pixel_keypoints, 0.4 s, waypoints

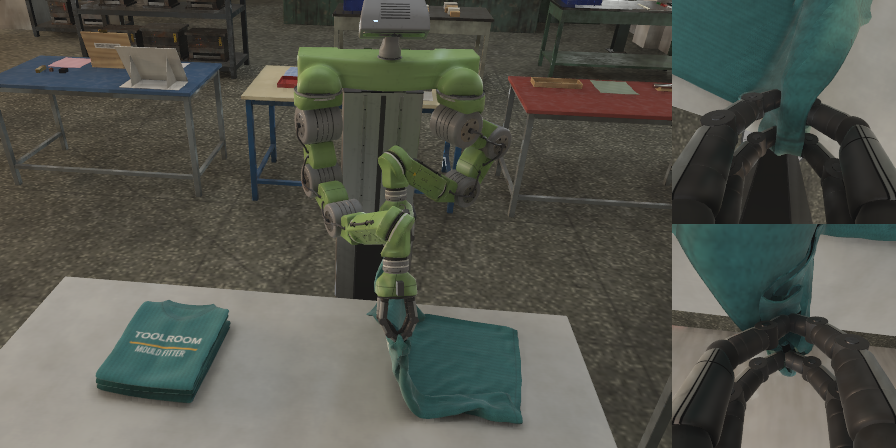R 141 256 1287, 2 99 10, 99 -3 9, 0, tips 18 0 146, 18 8 148, -18 6 146, -18 -5 146. L 174 76 1586, 4 97 23, -98 9 -19, 0, tips 18 7 147, 18 -8 148, -18 -7 148, -18 4 146. Base. Camera 1160, 1 -86 -51

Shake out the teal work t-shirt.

R552594507t500533474i500450457m500454461r500545461 L553483506550545506557544506t500463473i500551456m500550456r500454460 B500500500
